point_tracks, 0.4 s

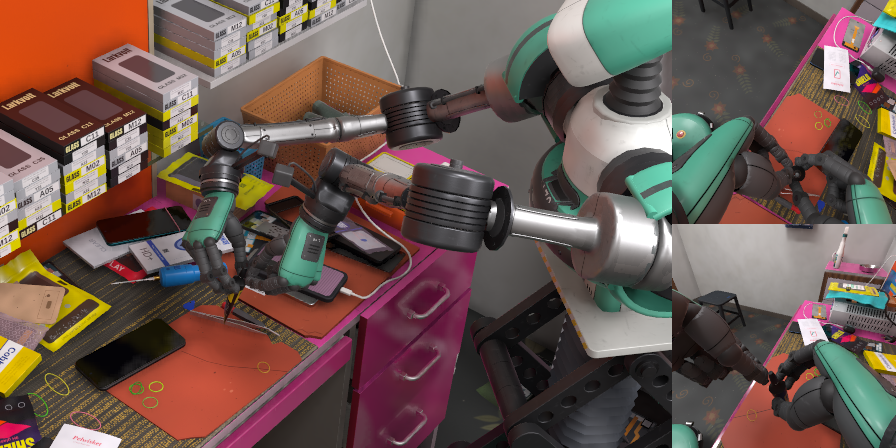R -152 87 1702, 36 91 22, -55 40 -74, 16, tips 13 32 123, 24 63 125, 7 62 125, -10 43 56, -22 42 51. L -124 79 1674, -70 29 65, -7 -94 34, 0, tips 13 -41 123, 17 -52 124, 7 -44 66, -10 -42 58, -22 -41 53. Camera 1240, 8 -80 -60
0: (204.7, 208.4, 1.676)
1: (242.3, 275.1, 1.716)
2: (228.0, 285.3, 1.689)
3: (0.013, 0.032, 0.123)
4: (0.024, 0.063, 0.125)
5: (0.007, 0.062, 0.125)
6: (-0.010, 0.043, 0.056)
7: (-0.022, 0.042, 0.051)
10: (306.7, 253.9, 1.596)
11: (251.5, 269.6, 1.678)
12: (252.1, 282.3, 1.671)
13: (0.013, -0.041, 0.123)
14: (0.017, -0.052, 0.124)
15: (0.007, -0.044, 0.066)
16: (-0.010, -0.042, 0.058)
17: (-0.022, -0.041, 0.053)

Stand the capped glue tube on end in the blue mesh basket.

0: (204.8, 208.8, 1.676)
1: (239.6, 277.5, 1.710)
2: (231.1, 283.6, 1.695)
3: (0.017, 0.042, 0.121)
4: (0.023, 0.056, 0.122)
5: (0.007, 0.058, 0.124)
10: (312.0, 252.4, 1.589)
11: (256.2, 267.9, 1.671)
12: (256.9, 281.0, 1.664)
13: (0.016, -0.038, 0.124)
14: (0.016, -0.056, 0.125)
15: (0.007, -0.044, 0.075)
16: (-0.010, -0.040, 0.065)
17: (-0.022, -0.039, 0.059)
